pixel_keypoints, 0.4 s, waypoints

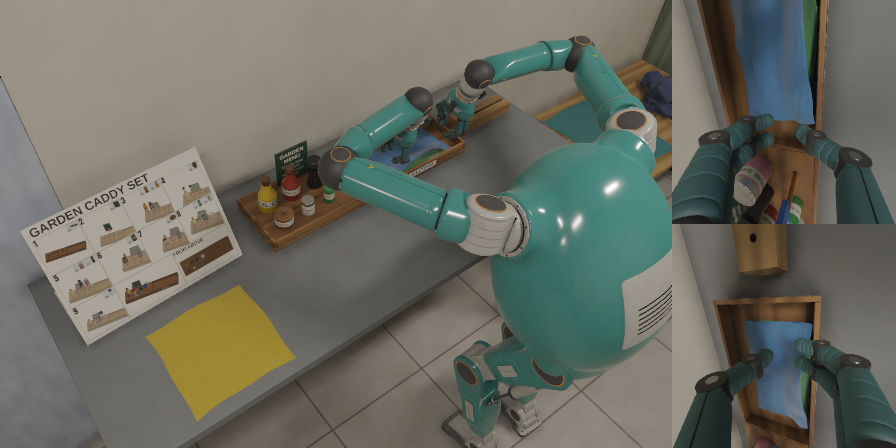R 313 -275 1796, -20 43 88, 56 79 -26, 23, tips 0 -20 145, 12 19 146, -12 19 147. L 151 -193 1719, -19 42 89, 46 84 -30, 23, tips 0 21 146, 12 -19 147, -12 -19 147. Base. Camera 2074, 0 -67 -74

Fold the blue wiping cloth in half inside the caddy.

R625311494607344493614358494t500500500i500500500m500500499 L568352494559397494553383493t500500499i500500500m500500500 B500500500
